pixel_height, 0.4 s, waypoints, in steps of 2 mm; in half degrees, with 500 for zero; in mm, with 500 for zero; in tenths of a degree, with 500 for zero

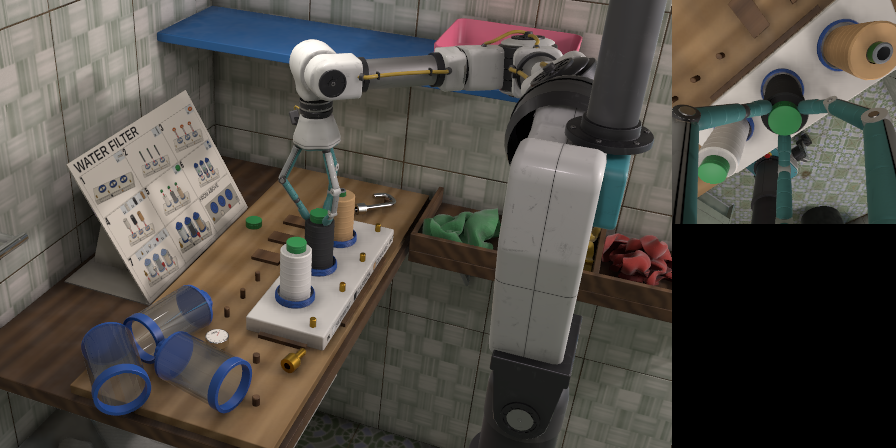R 1 757 1354, 5 100 -2, 100 -5 3, 34, tips 0 -22 198, 19 13 199, -22 13 199. Base. Camera 1702, 2 50 87, 100 -5 0

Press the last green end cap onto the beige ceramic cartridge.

R310194487502511500515t500491502i508502501m495502500 B500500500
